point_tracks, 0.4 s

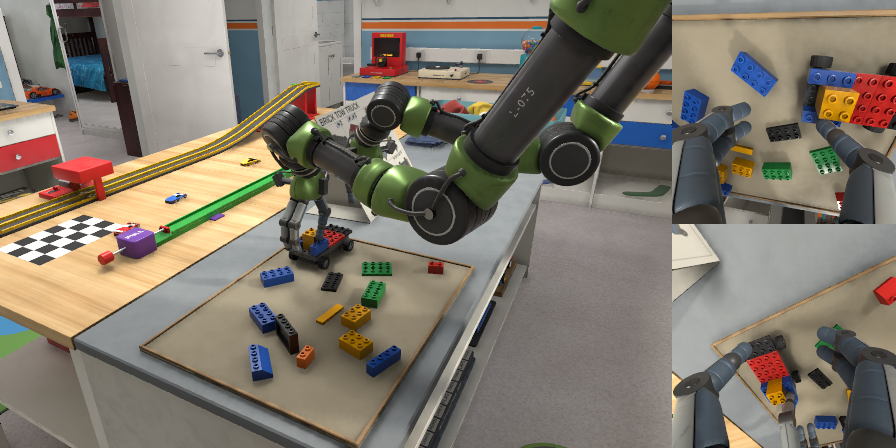R 65 -50 1108, 3 91 41, 64 30 -71, 72, tips 0 -45 145, 12 44 147, -12 44 147. L -60 31 1012, -6 95 30, 56 -22 80, 72, tips 0 45 145, 12 -44 146, -12 -44 147. Base. Camera 533, -3 -91 -41
0: (363.6, 149.2, 1.058)
1: (350.5, 195.7, 1.140)
2: (378.1, 206.6, 1.075)
3: (0.000, -0.045, 0.145)
4: (0.012, 0.044, 0.147)
5: (-0.012, 0.044, 0.147)
10: (308.3, 180.9, 0.976)
11: (319.0, 232.7, 1.048)
12: (291.8, 243.5, 0.975)
13: (0.000, 0.045, 0.145)
14: (0.012, -0.044, 0.146)
15: (-0.012, -0.044, 0.147)
base: (0.000, 0.000, 0.000)

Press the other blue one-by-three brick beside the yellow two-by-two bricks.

0: (363.6, 149.2, 1.058)
1: (350.5, 195.7, 1.140)
2: (378.2, 206.6, 1.075)
3: (0.000, -0.044, 0.145)
10: (309.0, 186.1, 0.981)
11: (319.4, 237.4, 1.053)
12: (292.2, 248.3, 0.979)
14: (0.012, -0.044, 0.147)
